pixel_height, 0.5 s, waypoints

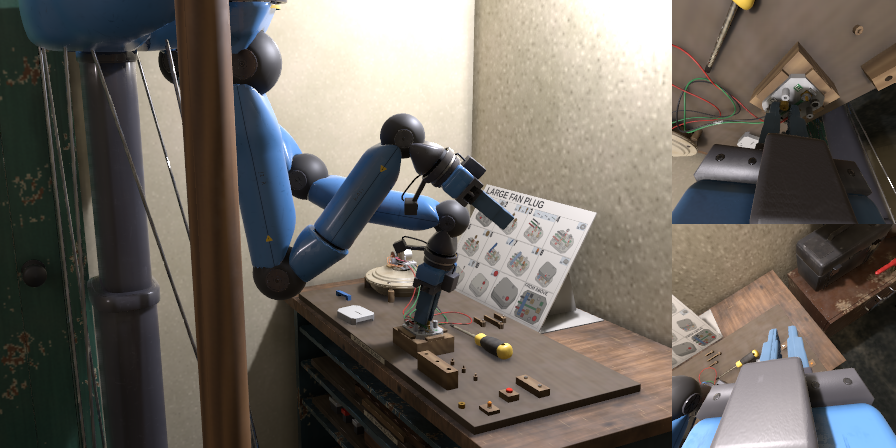R 279 291 1272, 77 64 -1, -1 0 -100, 14. L 175 554 1514, -22 97 14, -55 0 -84, 15. Base. Camera 638, 0 23 97, 100 2 0

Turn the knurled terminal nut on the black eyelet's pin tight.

R501217348 L423315085500393500492 B500500500
